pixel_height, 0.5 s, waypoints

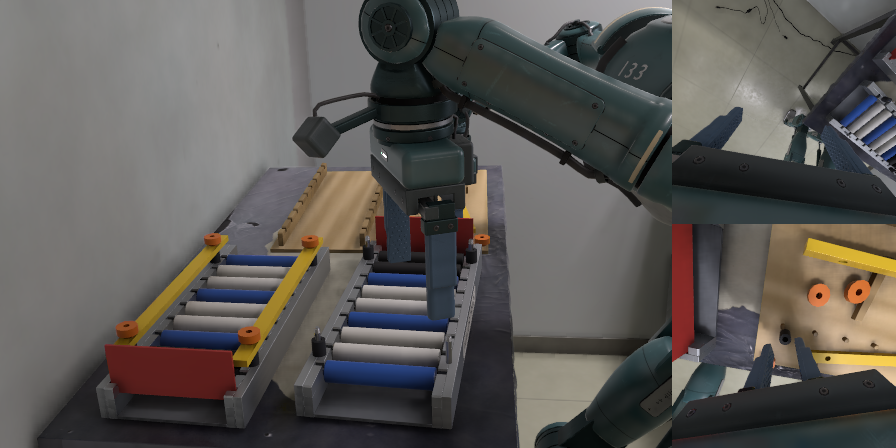R 189 527 1447, 0 100 0, -28 0 96, 30. L 52 280 628, 1 100 0, -20 0 98, 110. Base. Camera 590, -2 35 94, 100 6 0

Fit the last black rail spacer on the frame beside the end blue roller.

R451230027 B500500500
